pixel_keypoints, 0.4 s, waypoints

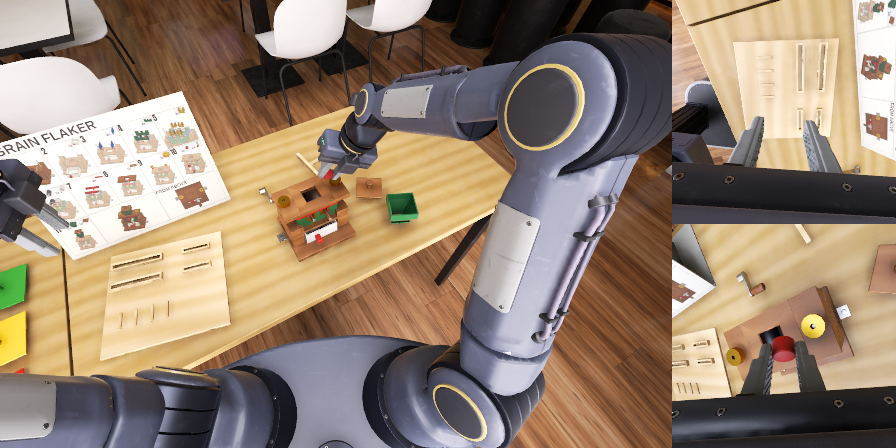R -16 -116 702, -40 34 85, 91 8 40, 22. L -458 20 503, 0 53 84, -16 -83 53, 40. Base. Camera 733, 0 -54 -84

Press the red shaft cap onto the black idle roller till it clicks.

R516378502488421508496423495 L149448502 B482550424
